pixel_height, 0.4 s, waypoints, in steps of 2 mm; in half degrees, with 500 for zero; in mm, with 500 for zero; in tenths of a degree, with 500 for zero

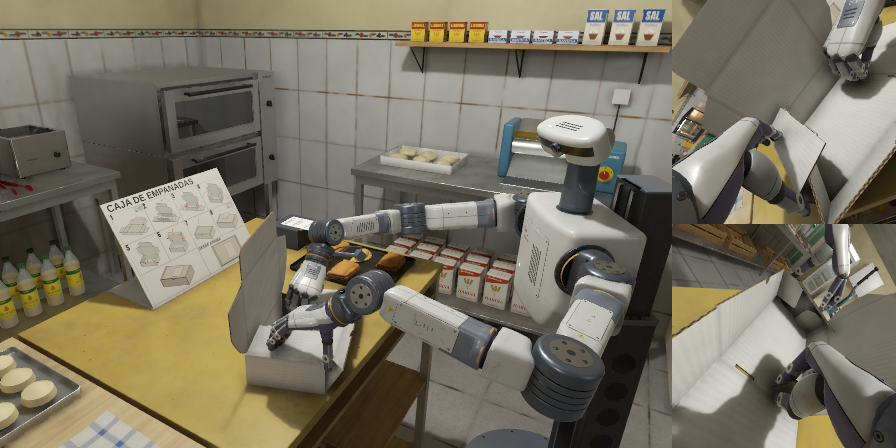R -73 671 1016, -24 97 -6, -18 -10 -98, 0, tips 10 31 124, 21 44 123, 7 43 123, -12 44 120, -27 49 109. L -64 602 788, -22 97 -4, 87 18 -46, 96, tips 17 12 123, 17 -103 125, 4 -104 125, -13 -102 122, -28 -101 104. Base. Camera 1568, 0 38 93, 100 -1 0

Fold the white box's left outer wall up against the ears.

R305322441500500499500t508532488i497489494m499496497r500500500l500500500 L302354480502501498500t498497501i504500500m501500500r500503500l500502501 B500500500
